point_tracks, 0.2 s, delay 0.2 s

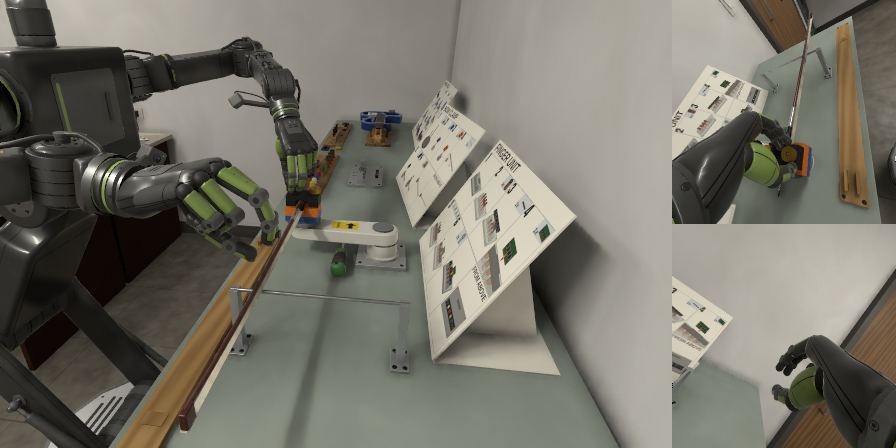R -84 18 436, 69 71 13, 68 -57 -46, 20, tips 15 29 124, 23 64 125, 7 65 125, -10 40 66, -22 39 59. L -98 -90 905, -1 91 42, -45 -38 81, 26, tips 15 -26 124, 24 -68 125, 7 -67 125, -10 -41 62, -22 -40 56. Base. Camera 470, 1 -91 -42
0: (171.6, 157.2, 0.420)
1: (245.0, 249.9, 0.445)
2: (267.1, 229.0, 0.427)
3: (0.015, 0.029, 0.124)
4: (0.023, 0.064, 0.125)
5: (0.007, 0.065, 0.125)
6: (-0.010, 0.040, 0.066)
7: (-0.022, 0.039, 0.059)
10: (288.7, 127.6, 0.855)
11: (286.8, 179.1, 0.924)
12: (294.3, 185.5, 0.887)
13: (0.015, -0.026, 0.124)
14: (0.024, -0.068, 0.125)
15: (0.007, -0.067, 0.125)
16: (-0.010, -0.041, 0.062)
17: (-0.022, -0.040, 0.056)
base: (0.000, 0.000, 0.000)

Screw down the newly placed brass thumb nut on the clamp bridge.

0: (171.6, 156.7, 0.420)
1: (245.0, 249.5, 0.445)
2: (267.1, 228.4, 0.427)
4: (0.023, 0.063, 0.125)
10: (288.0, 127.7, 0.853)
11: (280.9, 180.7, 0.913)
12: (298.7, 184.3, 0.894)
15: (0.007, -0.068, 0.125)
16: (-0.010, -0.040, 0.065)
17: (-0.022, -0.040, 0.058)
